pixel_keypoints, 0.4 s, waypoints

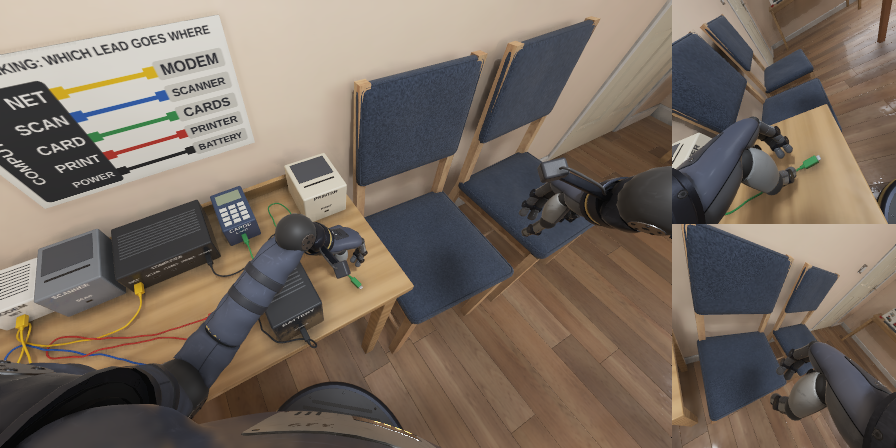R 355 -5 528, -13 53 84, 41 -74 53, 28, tips 15 25 125, 24 68 125, 6 69 125, -10 40 66, -21 39 59. L 34 98 693, 9 66 74, -75 53 -38, 20, tips 15 -29 124, 24 -64 125, 6 -64 126, -10 -40 66, -21 -39 60. Base. Head 9 54. Camera 685, 0 -58 -81

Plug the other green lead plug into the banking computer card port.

R746430500690511497692478503t500500500m500501501r500500500l500500500 L516540547512591539525574542t500503500i500497500m500497499r500500500l500500500 B500500500 E500500
